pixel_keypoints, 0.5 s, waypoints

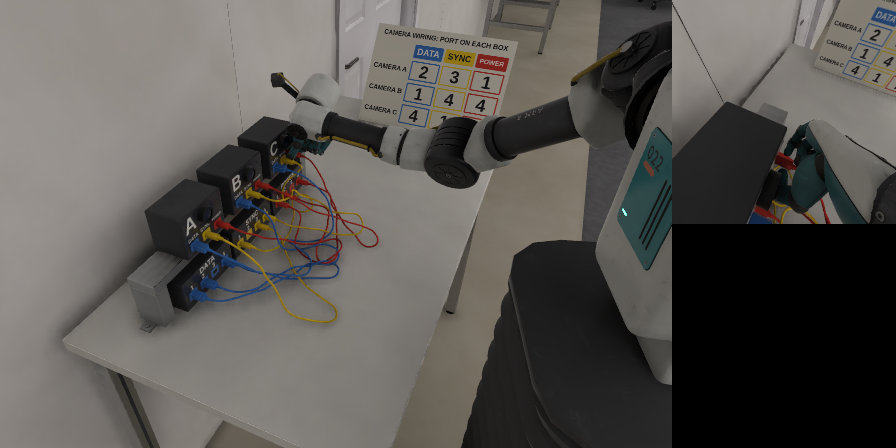R -97 -159 1182, -45 74 50, 36 -37 86, 11, tips 16 28 107, 18 64 108, 6 45 68, -10 42 59, -22 40 54. Base. Camera 722, 1 -79 -62

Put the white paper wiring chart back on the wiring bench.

R489323487465390490468386485t501501500i500500500m500499505r500499506l500499504 B500500500
